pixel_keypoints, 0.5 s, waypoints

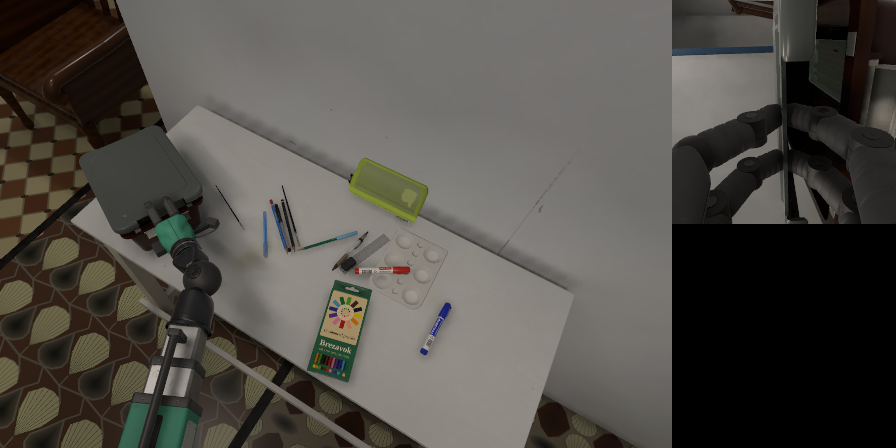R -400 -40 1021, -57 -60 56, 7 65 76, 0, tips 18 -6 145, 18 6 145, -18 6 145, -18 -6 146. Camera 1025, 5 -52 -85

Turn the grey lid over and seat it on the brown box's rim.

R345525498323470496327482501t500499500i500501499m500501500r500498500
